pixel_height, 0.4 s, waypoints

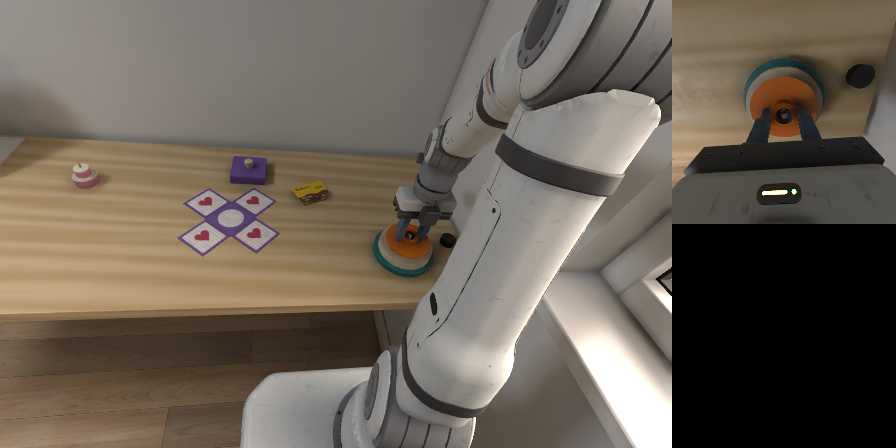R 240 518 500, 0 100 0, 99 0 11, 37. Camera 579, 10 71 70, 99 -14 0

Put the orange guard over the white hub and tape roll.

R408236057500500500491
